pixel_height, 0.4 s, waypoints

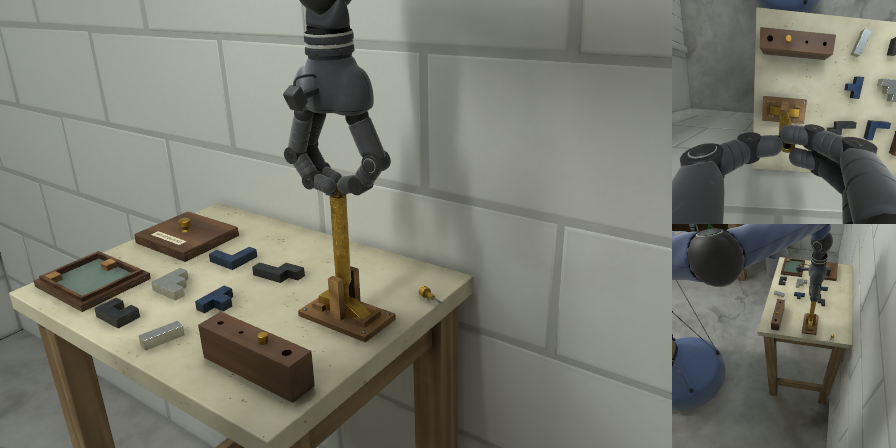R -17 312 826, -1 100 1, -78 -1 62, 2, tips 0 -14 158, 15 5 158, -15 17 161. Camera 509, -3 40 92, 100 7 0

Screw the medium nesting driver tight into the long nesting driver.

R336191195499585500498t500511494i500498501m500485491
